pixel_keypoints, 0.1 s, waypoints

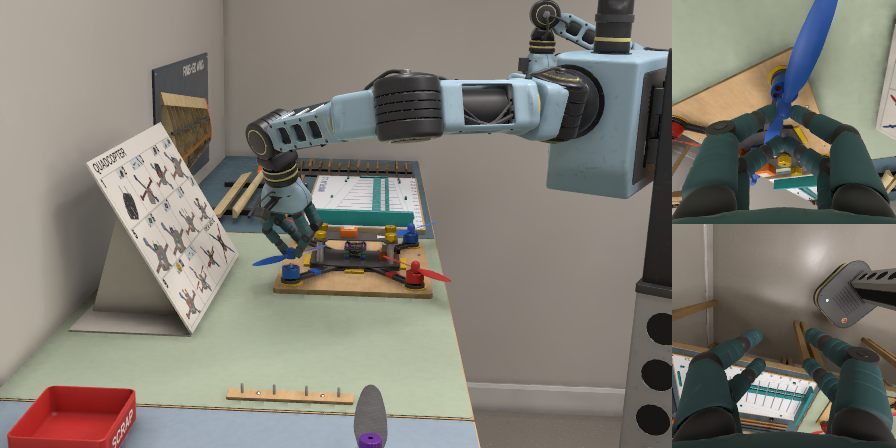R 473 -266 2039, -2 97 26, 21 26 -94, 42, tips 19 -29 131, 19 29 131, -19 29 131, -19 -29 131. L -72 36 1545, 15 83 53, -88 -13 45, 9, tips 18 12 130, 19 -13 130, -19 -6 128, -19 5 128. Base. Camera 509, 2 -97 -26

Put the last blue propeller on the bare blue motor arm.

R702253500693327500704333500t500499501i500500500m500500500r500500500 L447445500454531499463532501t500484492i499527485m500519489r500481489 B501500500
